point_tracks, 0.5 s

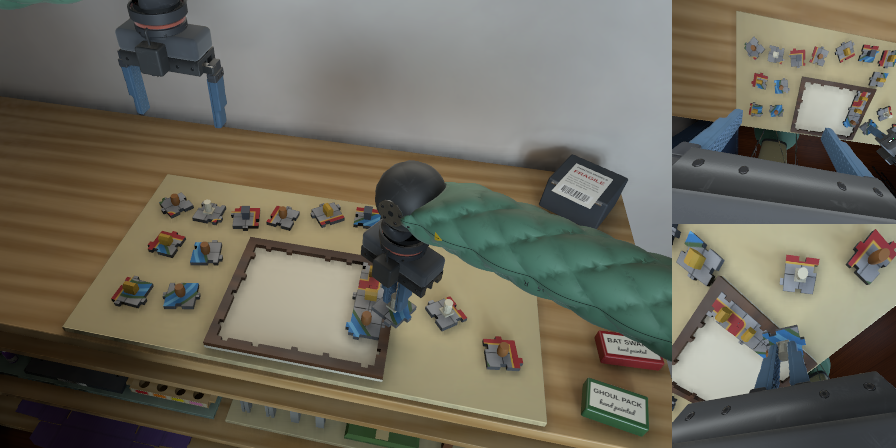R 90 113 796, -1 71 71, 71 50 -49, 13. L -221 -161 744, -2 71 70, 96 20 -18, 110. Camera 733, 2 -71 -70
0: (402.5, 243.8, 0.711)
1: (386.3, 291.4, 0.804)
2: (402.8, 303.7, 0.788)
10: (161.2, 26.8, 0.660)
11: (221.7, 116.9, 0.732)
12: (138.1, 102.0, 0.755)

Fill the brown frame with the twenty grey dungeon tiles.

0: (366.3, 277.7, 0.694)
1: (354.9, 327.9, 0.779)
2: (368.4, 330.6, 0.776)
10: (161.1, 26.7, 0.659)
11: (221.6, 116.8, 0.732)
12: (138.0, 101.8, 0.755)
